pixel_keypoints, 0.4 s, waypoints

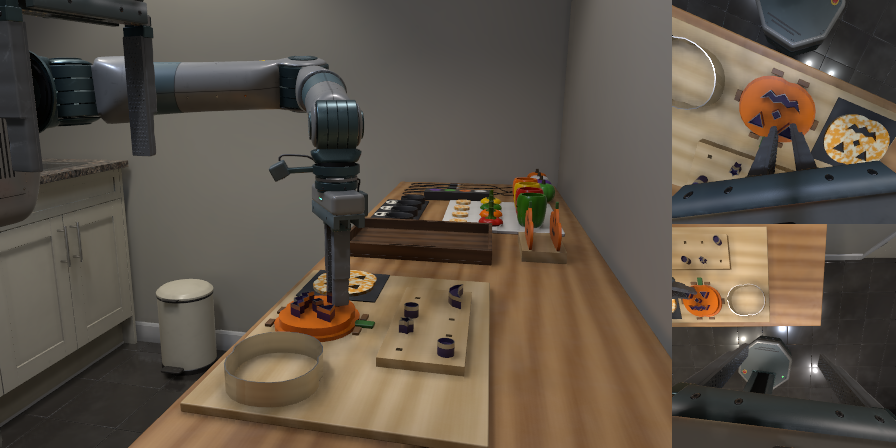R -230 -70 540, 1 98 22, -40 20 -89, 128. L 2 108 886, 1 97 22, -27 -21 94, 23. Base. Camera 352, -1 -98 -22

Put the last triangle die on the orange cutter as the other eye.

L500496502499605490502612514 B500500500
